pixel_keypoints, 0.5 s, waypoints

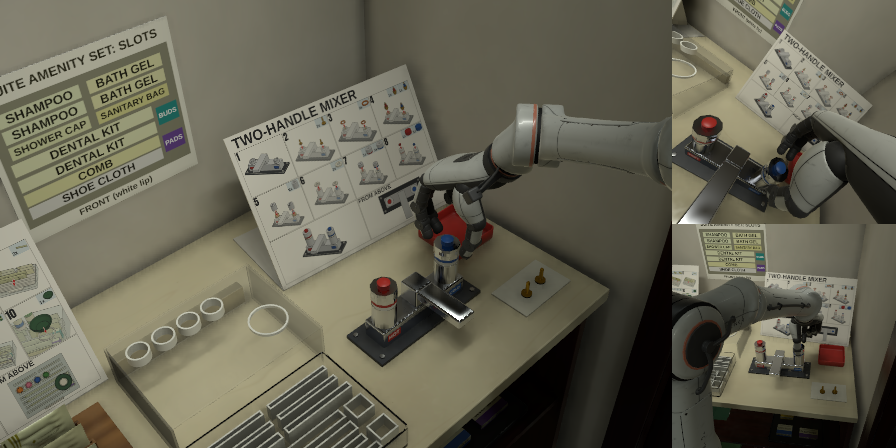R 193 23 1250, 5 77 63, -64 -46 62, 56, tips 22 28 176, 33 105 178, 9 105 177, -14 57 94, -31 55 85. Base. Camera 964, -6 -77 -64

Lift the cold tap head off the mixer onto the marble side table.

R614443507625541509596513505t500504500i500496500m500496500r500500499l500500500 B500500500
